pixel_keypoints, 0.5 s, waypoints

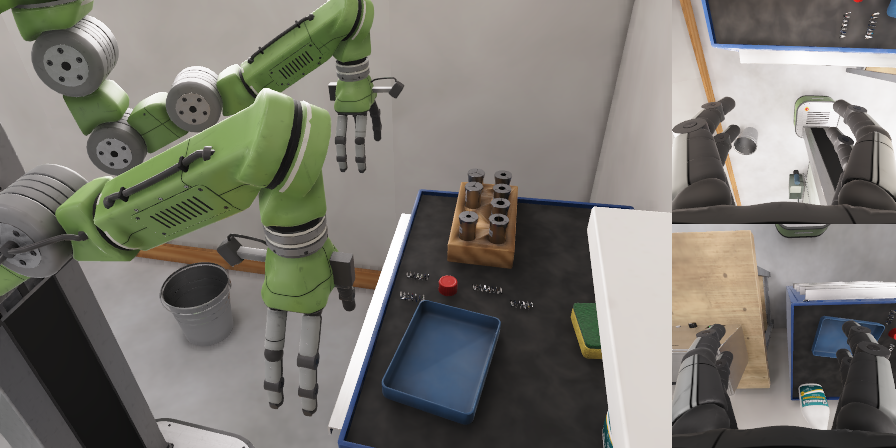R -23 136 594, 9 81 58, 29 -58 76, 126, tips 18 -74 147, 18 74 147, -18 74 147, -18 -74 147. L 49 -148 1044, 12 81 57, -29 58 -76, 110, tips 18 63 147, 18 -63 147, -18 -63 147, -18 63 147. Camera 695, -9 -81 -58

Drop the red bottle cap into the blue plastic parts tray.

R465558499456760500497612500 L544351447550459456561418437t500487500i500521500m500521500r500479500
